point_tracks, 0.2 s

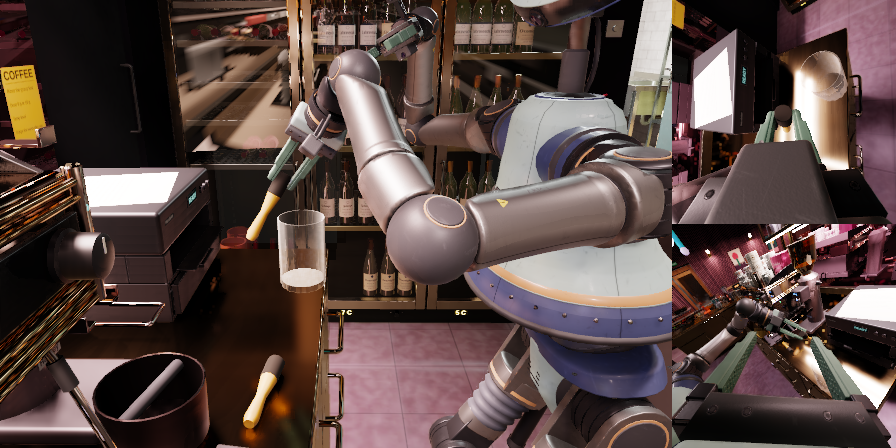R 66 -314 936, -53 52 -67, -69 20 70, 80. L -86 -76 830, -49 53 70, 85 46 25, 24. Camera 1361, -1 -94 -35
0: (399.4, 36.1, 1.017)
1: (391.4, 41.5, 0.901)
2: (351.6, 65.0, 0.971)
10: (316.6, 128.7, 0.747)
11: (294.5, 183.0, 0.836)
12: (271.0, 170.2, 0.824)

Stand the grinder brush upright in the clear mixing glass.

0: (399.4, 36.1, 1.017)
1: (391.4, 41.6, 0.902)
2: (351.6, 65.1, 0.971)
10: (312.8, 114.6, 0.759)
11: (292.8, 163.5, 0.855)
12: (281.6, 160.0, 0.849)
